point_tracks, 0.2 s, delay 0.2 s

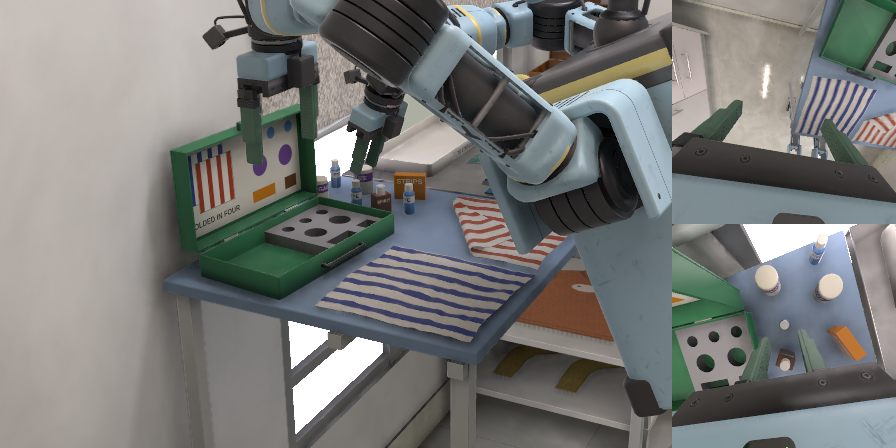R 51 -110 1829, -22 81 54, 60 -33 73, 39. L -68 -106 1305, 4 93 37, 54 -33 78, 110. Base. Camera 668, -4 -93 -37
0: (379.9, 104.1, 1.764)
1: (353.8, 166.8, 1.808)
2: (372.6, 157.6, 1.850)
10: (276.4, 47.7, 1.260)
11: (310.2, 127.4, 1.355)
12: (251.6, 154.5, 1.254)
base: (0.000, 0.000, 0.000)

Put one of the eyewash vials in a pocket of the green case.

0: (374.7, 113.0, 1.780)
1: (346.9, 173.6, 1.826)
2: (365.7, 164.4, 1.869)
10: (276.4, 47.8, 1.260)
11: (310.3, 127.5, 1.355)
12: (251.7, 154.6, 1.254)
